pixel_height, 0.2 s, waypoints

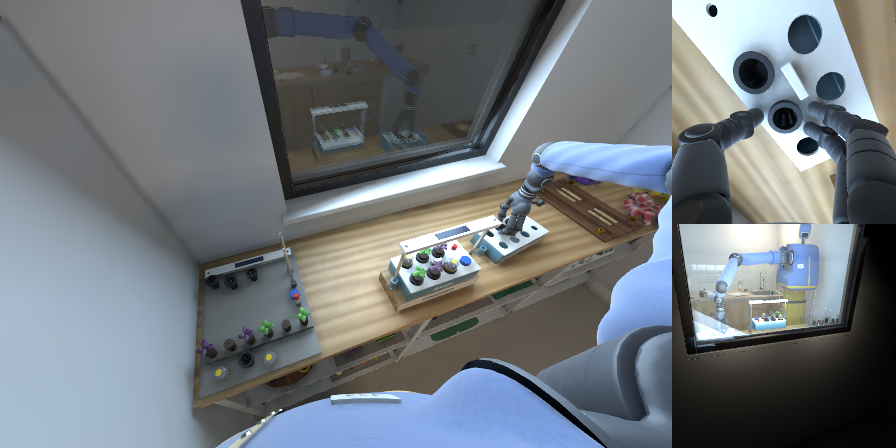R 751 788 712, 0 100 0, -19 0 -98, 55, tips 0 -38 176, 15 39 178, -15 38 178. Base. Camera 885, 0 74 68, 100 1 0

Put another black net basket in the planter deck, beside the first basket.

R503222107500499500499t500500500i500498500m500502500 B500500500
